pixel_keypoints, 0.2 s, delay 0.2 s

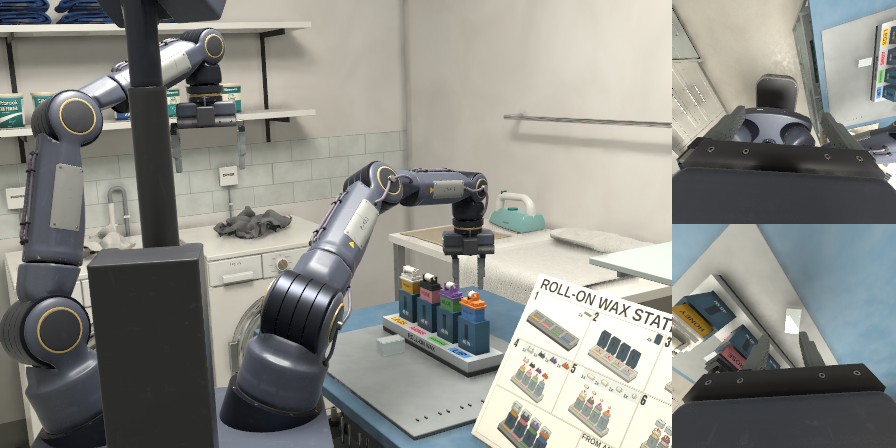R 302 136 1708, 4 98 19, 100 -3 -5, 43. L -244 -116 1457, 4 98 20, 99 -6 10, 110. Base. Camera 622, -4 -98 -20

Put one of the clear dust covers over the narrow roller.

R637553505625628508652629502 L370317500 B500500500
